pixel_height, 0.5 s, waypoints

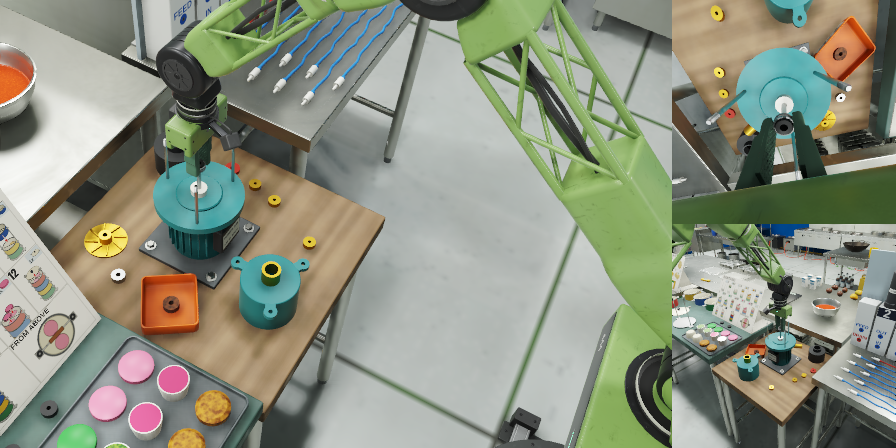R -118 980 871, 0 100 -1, -45 -1 -89, 23. Base. Camera 1190, 10 78 62, 99 -12 0

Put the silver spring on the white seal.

R198171201500500500477 B500500500
